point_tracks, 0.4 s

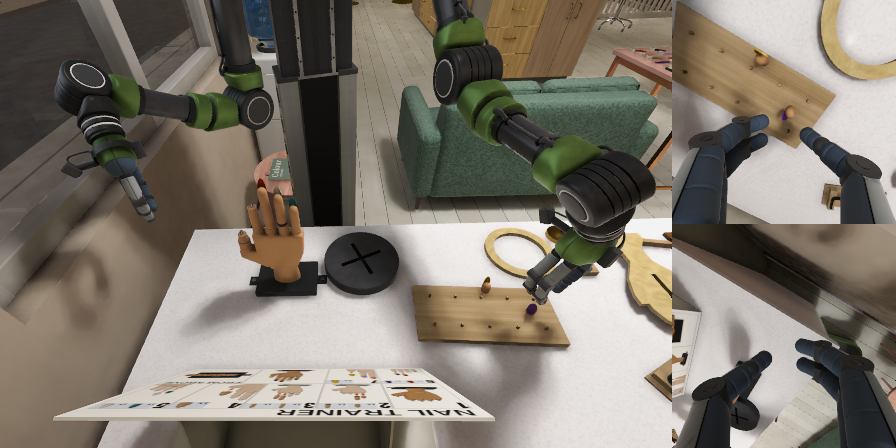R -378 -27 642, 15 82 55, -55 -40 74, 25, tips 0 -22 146, 12 21 147, -12 21 147. L 380 116 573, -11 76 64, 93 -15 33, 33, tips 0 26 145, 12 -24 146, -12 -25 147. Camera 584, -3 -72 -69
0: (114.3, 152.9, 0.576)
1: (147.1, 213.7, 0.626)
2: (144.6, 205.4, 0.659)
3: (0.000, -0.022, 0.146)
4: (0.012, 0.021, 0.147)
5: (-0.012, 0.021, 0.147)
10: (588.7, 239.1, 0.496)
11: (558.3, 285.1, 0.582)
12: (536.8, 291.5, 0.564)
13: (0.000, 0.026, 0.145)
14: (0.012, -0.024, 0.146)
15: (-0.012, -0.025, 0.147)

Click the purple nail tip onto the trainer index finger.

0: (114.3, 152.9, 0.576)
1: (147.0, 213.7, 0.625)
2: (144.5, 205.4, 0.659)
10: (577.7, 244.7, 0.514)
11: (548.1, 286.4, 0.603)
12: (535.6, 300.0, 0.574)
15: (-0.012, -0.025, 0.146)
